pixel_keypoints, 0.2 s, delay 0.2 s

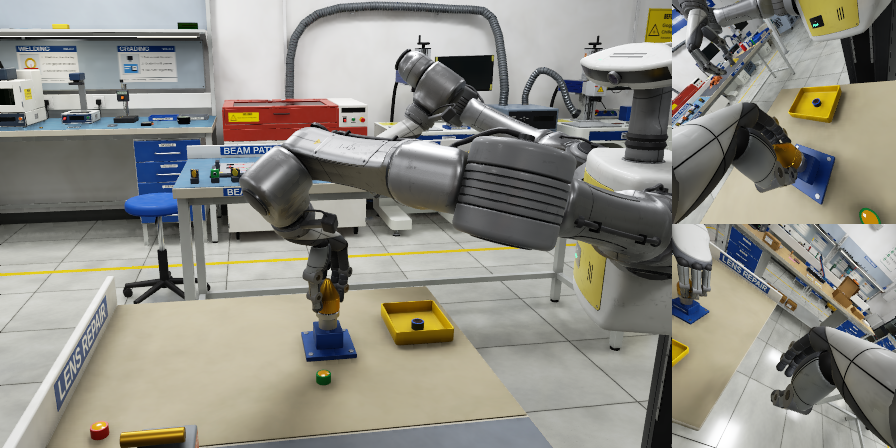R 106 -70 1210, 0 96 28, -100 2 -6, 30, tips 15 28 134, 25 74 135, 7 74 135, -11 75 131. L -15 118 938, 0 96 28, -50 24 -83, 34, tips 15 -26 134, 25 -77 136, 7 -76 136, -11 -69 131. Camera 1282, 0 -96 -28

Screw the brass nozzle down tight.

R551361500563448500537448500t500500500r500500500 L490501498493620490488598506t499504500i500495500m500496500r500490500
